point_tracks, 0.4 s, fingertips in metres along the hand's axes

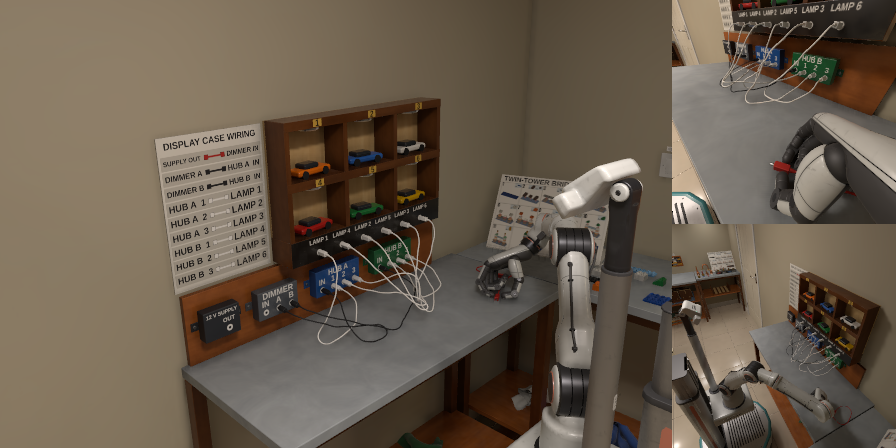R 519 242 1899, -16 97 -17, -92 -8 37, 6, tips 24 47 154, 25 86 157, 9 61 105, -14 57 94, -30 56 84. Base. Camera 835, -4 -95 -31
0: (500.6, 261.7, 1.919)
1: (500.6, 299.0, 1.894)
2: (492.5, 297.9, 1.904)
3 thumb: (0.024, 0.047, 0.154)
4 index: (0.025, 0.086, 0.157)
5 middle: (0.009, 0.061, 0.105)
6 ring: (-0.014, 0.057, 0.094)
7 little: (-0.030, 0.056, 0.084)
base: (0.000, 0.000, 0.000)

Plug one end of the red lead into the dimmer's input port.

0: (500.7, 261.9, 1.920)
1: (499.8, 299.1, 1.895)
2: (493.4, 298.3, 1.903)
3 thumb: (0.024, 0.053, 0.154)
4 index: (0.026, 0.080, 0.157)
5 middle: (0.008, 0.062, 0.105)
6 ring: (-0.014, 0.057, 0.093)
